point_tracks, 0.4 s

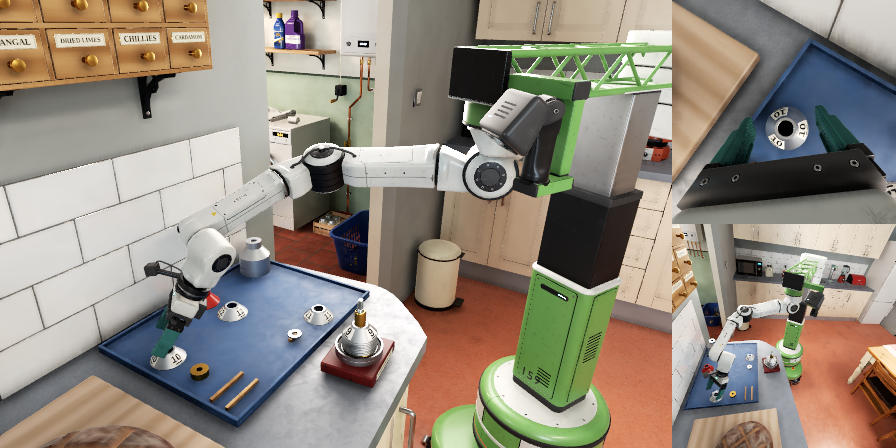R -370 241 1004, -53 82 21, -24 -39 89, 83. Base. Camera 689, 1 -92 -40
0: (187.7, 291.9, 0.978)
1: (159.1, 351.5, 0.958)
2: (163.4, 322.2, 1.050)
base: (0.000, 0.000, 0.000)

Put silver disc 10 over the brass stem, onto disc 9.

0: (188.4, 296.0, 0.980)
1: (159.8, 355.5, 0.960)
2: (164.0, 326.0, 1.052)
